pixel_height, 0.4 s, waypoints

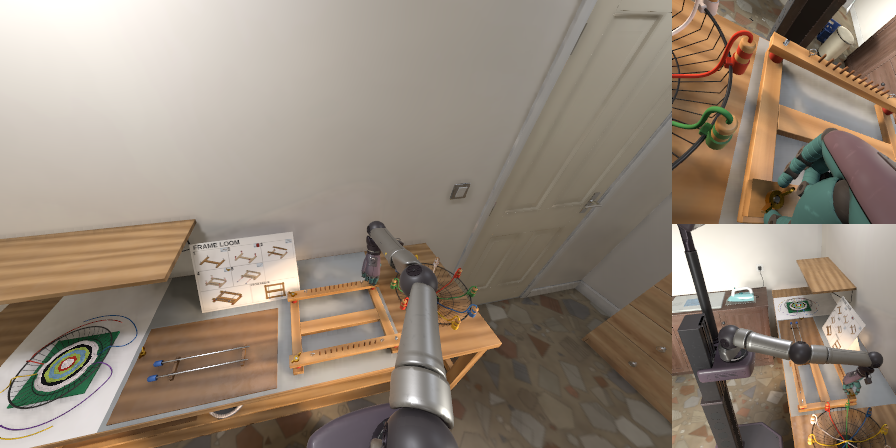R 169 808 651, 4 99 17, -19 17 -97, 14, tips 15 26 124, 15 67 125, 7 43 74, -10 41 66, -21 39 60. Base. Camera 888, 0 61 80, 100 0 0

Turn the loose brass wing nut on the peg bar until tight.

R373276100499374500499t501500500i500500500m500500500r500500500l499500500 B500500500
